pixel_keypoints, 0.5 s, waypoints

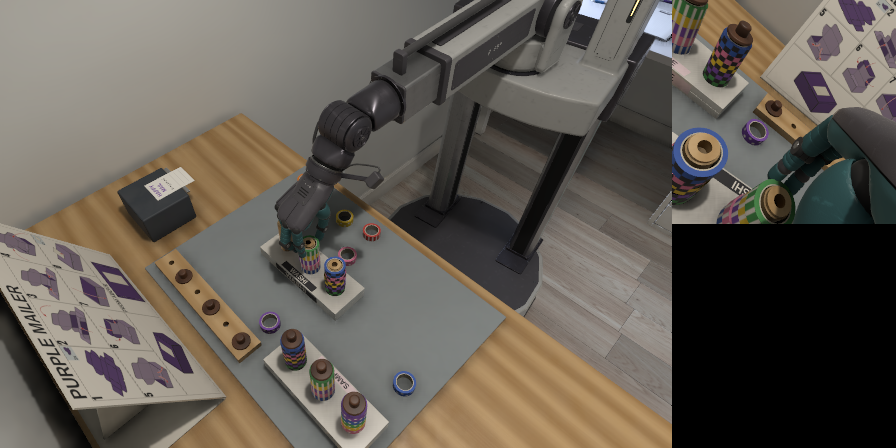R -53 36 869, 1 64 77, -72 54 -43, 33, tips 15 19 122, 24 68 123, 6 67 124, -8 29 68, -17 31 59. Base. Camera 805, -1 -64 -77

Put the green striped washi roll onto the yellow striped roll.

R466453485484507488457533486t500494500i500507500m500507500r500500500l500500501 B500500500
